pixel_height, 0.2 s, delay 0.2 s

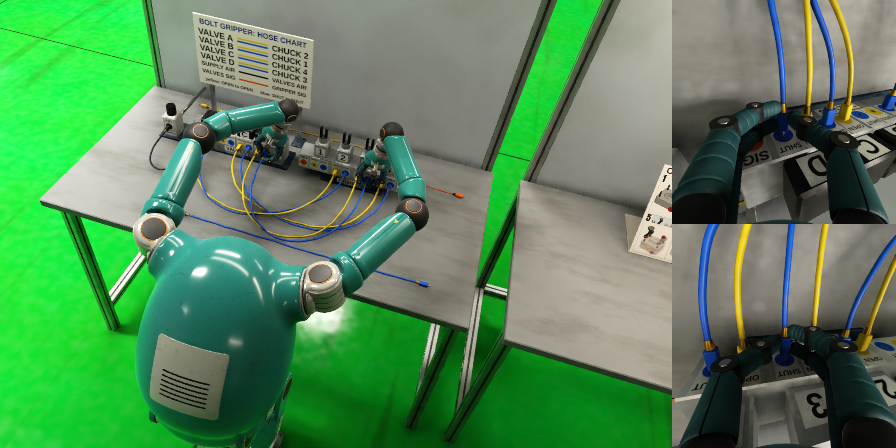R 208 1228 1359, -20 97 10, -95 -22 21, 5, tips 0 -11 145, 12 11 147, -12 13 147. L -146 1229 1468, -33 93 16, -87 -37 32, 6, tips 0 11 145, 12 -11 146, -12 -13 147. Base. Camera 1293, 6 73 69, 100 -8 0

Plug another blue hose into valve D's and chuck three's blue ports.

R367180064502501499495t500521489i500484492m500481491 L265152064502500499494t500481490i500515493m500518492 B500500500
